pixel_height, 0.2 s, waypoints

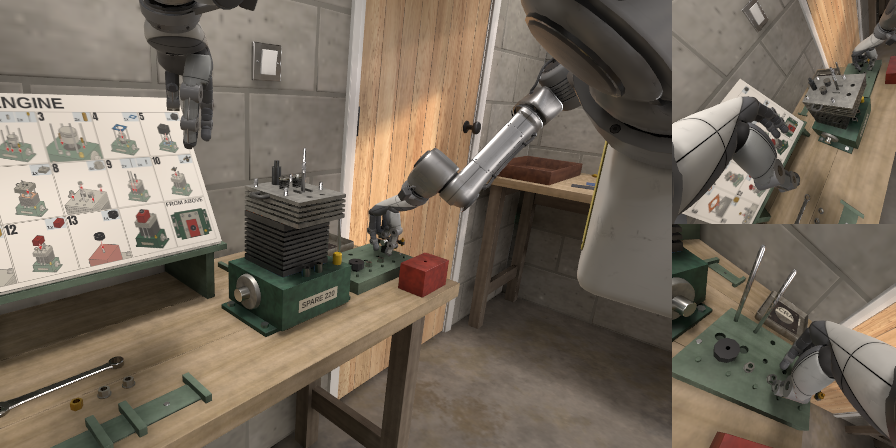R 133 358 996, 0 100 -1, -67 0 74, 10, tips 15 32 134, 16 70 135, 7 47 80, -11 43 71. L -186 70 609, 0 100 0, 20 0 -98, 66, tips 12 -10 134, 26 -92 135, 7 -92 135, -11 -44 71. Base. Camera 422, 2 29 96, 100 -6 0

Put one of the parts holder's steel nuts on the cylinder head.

R380251052500501500499t500500500i500500500m500500500r500500500 L196132353500500500501t500500500i500500500m500500500r500500500 B500500500
